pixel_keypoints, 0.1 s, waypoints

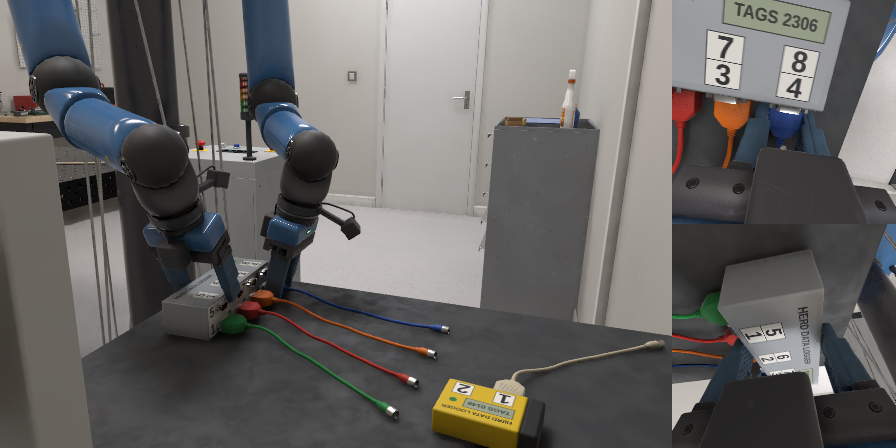R -186 90 789, 13 76 63, -96 -8 28, 70. L -94 101 888, -26 91 32, 30 -24 92, 30. Base. Camera 346, 1 -97 -26

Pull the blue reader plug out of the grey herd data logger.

R347505506395605506347595502 L469489494454588479449594510 B500500500
